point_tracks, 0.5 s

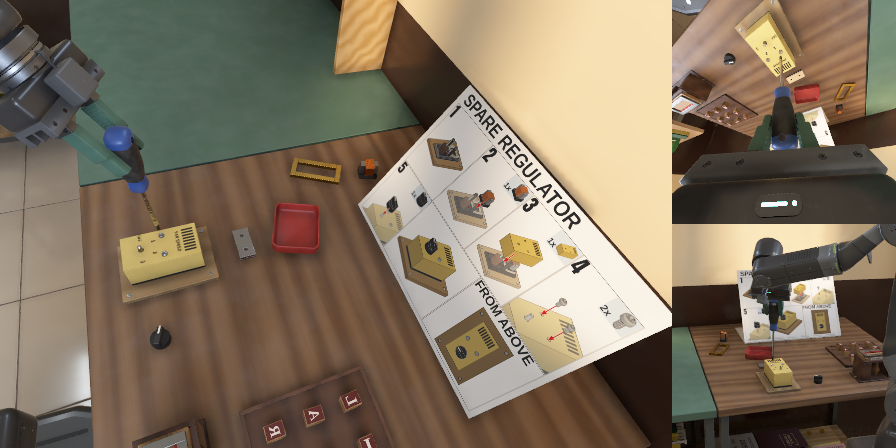R -262 -87 490, 43 56 71, 9 -81 59, 32. Camera 1363, 12 -58 -81
0: (28.5, 72.9, 0.405)
1: (114.6, 168.4, 0.474)
2: (131.6, 138.8, 0.505)

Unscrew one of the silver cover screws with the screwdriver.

0: (36.3, 86.0, 0.418)
1: (119.2, 176.7, 0.488)
2: (135.1, 147.9, 0.518)
